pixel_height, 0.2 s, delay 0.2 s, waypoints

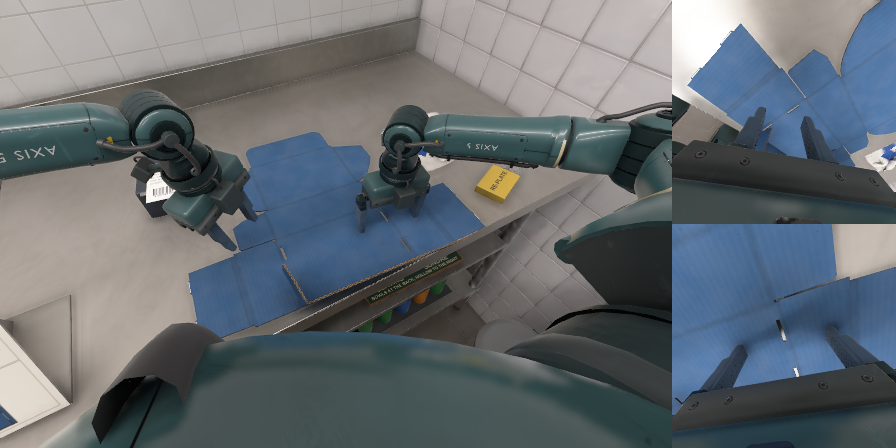R 107 493 413, 0 100 1, 94 0 34, 110. L -158 404 315, 18 98 8, 44 -15 88, 50. Base. Head -24 51. Camera 508, 0 78 63, 100 0 0

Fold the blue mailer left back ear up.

R387221005500499499501 L232220065505577516500 B500500500
